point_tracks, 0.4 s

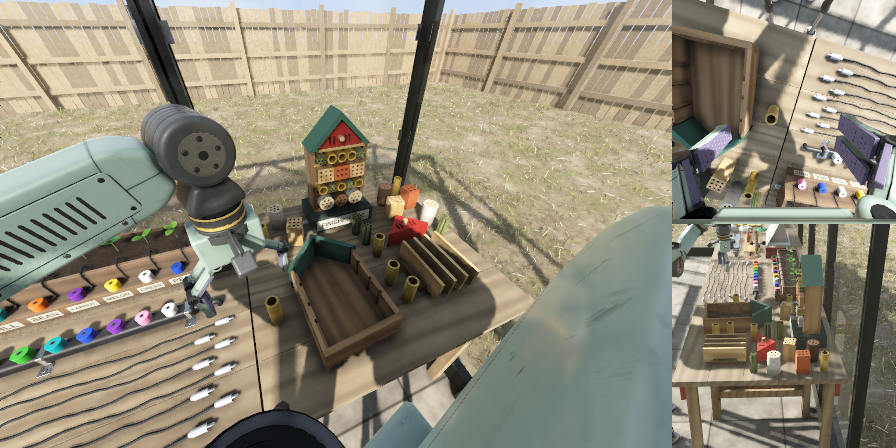R -149 106 389, 0 76 65, -80 39 -45, 120. Base. Camera 562, 0 -76 -65
0: (227.3, 233.9, 0.311)
1: (285.4, 265.3, 0.420)
2: (206.0, 306.7, 0.357)
base: (0.000, 0.000, 0.000)

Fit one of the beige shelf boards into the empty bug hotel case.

0: (260.4, 231.3, 0.328)
1: (299.2, 267.2, 0.428)
2: (247.6, 294.4, 0.384)
